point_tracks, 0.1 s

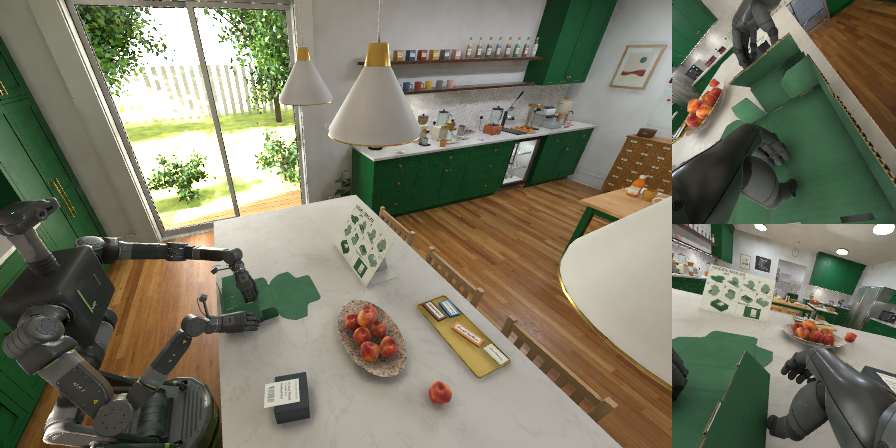R -365 404 1157, 23 47 85, 95 -32 -8, 61, tips 13 9 124, 21 86 125, 4 86 125, -12 86 122, -28 88 110. L -439 366 1371, 2 85 53, -61 -41 67, 27, tips 14 -25 124, 21 -66 125, 4 -68 125, -12 -70 122, -28 -72 109. Base. Camera 1042, -1 -85 -53
0: (230.8, 315.3, 1.054)
1: (237.6, 323.6, 1.160)
2: (255.7, 317.9, 1.154)
3: (0.013, 0.009, 0.124)
4: (0.021, 0.086, 0.125)
5: (0.004, 0.086, 0.125)
6: (-0.012, 0.086, 0.122)
7: (-0.028, 0.088, 0.110)
10: (240.4, 279.6, 1.307)
11: (243.4, 294.9, 1.387)
12: (247.2, 300.6, 1.355)
13: (0.014, -0.025, 0.124)
14: (0.021, -0.066, 0.125)
15: (0.004, -0.068, 0.125)
16: (-0.012, -0.070, 0.122)
17: (-0.028, -0.072, 0.109)
base: (0.000, 0.000, 0.000)

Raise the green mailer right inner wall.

0: (231.1, 309.9, 1.078)
1: (236.3, 319.0, 1.183)
2: (255.9, 312.1, 1.179)
3: (0.025, 0.002, 0.124)
10: (240.6, 281.8, 1.317)
11: (243.3, 296.9, 1.397)
12: (247.3, 302.9, 1.363)
13: (0.015, -0.025, 0.125)
14: (0.021, -0.069, 0.125)
15: (0.004, -0.069, 0.125)
17: (-0.028, -0.073, 0.109)
base: (0.000, 0.000, 0.001)
